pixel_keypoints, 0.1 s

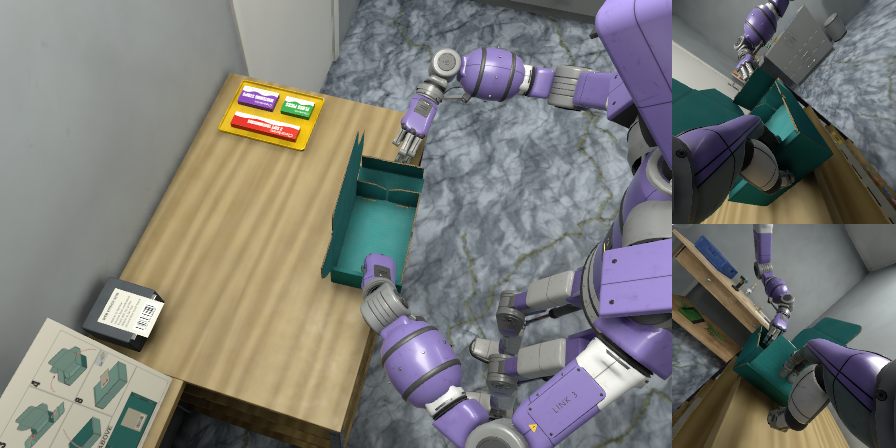R 162 -163 1279, -36 71 60, -30 52 -80, 48, tips 15 15 124, 23 79 126, 7 79 125, -10 40 66. L 79 128 1173, -22 33 92, -20 90 -38, 4, tips 14 -35 124, 24 -54 125, 6 -55 125, -10 -43 54. Base. Camera 1994, -2 -47 -88

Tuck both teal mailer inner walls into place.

R587343484567397485562415490t500500500i500500500m500500500r500500500 L551568506535595506536584504t502476490i497511495m499511495r500501502 B500500500
